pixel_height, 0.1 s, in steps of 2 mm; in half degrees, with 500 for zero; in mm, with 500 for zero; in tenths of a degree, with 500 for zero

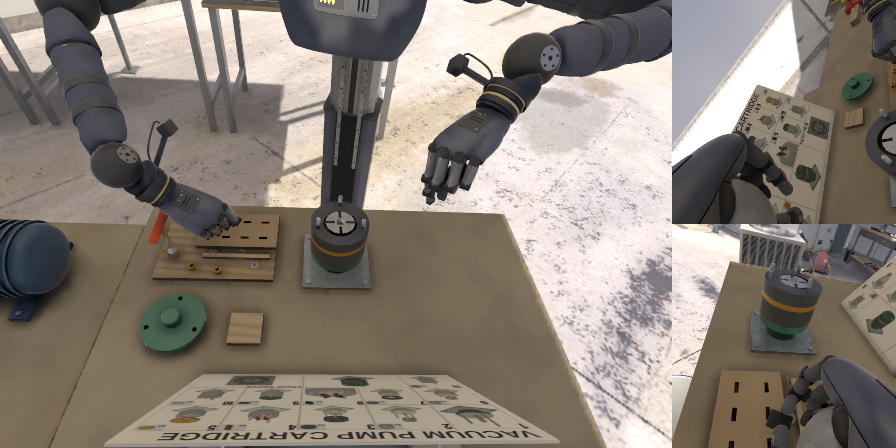R -195 576 502, 17 92 35, 91 -2 -41, 4, tips 18 33 107, 19 59 108, 7 45 64, -10 42 58, -22 41 52. L 180 382 406, -8 96 -27, 78 23 58, 5, tips 16 -32 124, 16 -60 125, 6 -43 73, -10 -40 65, -21 -39 58. Base. Camera 1490, 5 75 66, 100 -6 0

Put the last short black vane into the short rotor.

R225216463513521494496t500502498i500496498m500500500r500499500l500500500 L395197547489510505503t499502501i499497501m500500502r500500502l500500502
